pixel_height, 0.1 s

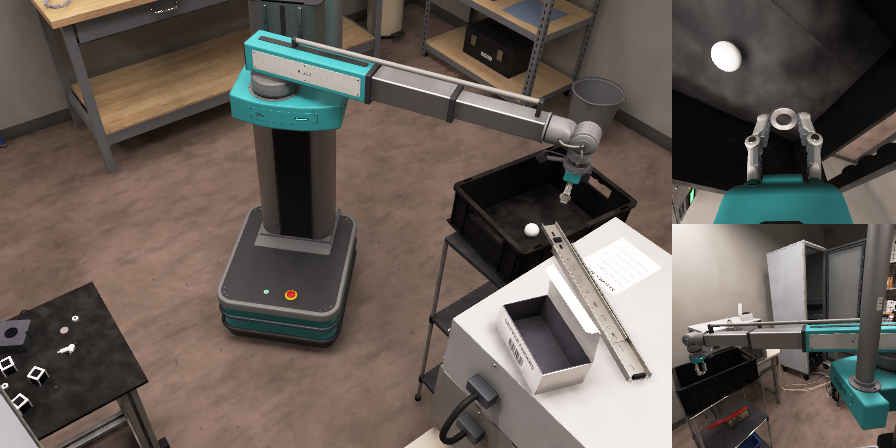R 639 1181 1307, 0 100 1, 44 -1 90, 30. Camera 1433, 0 70 71, 100 0 0

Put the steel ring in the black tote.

R563202224500500500494
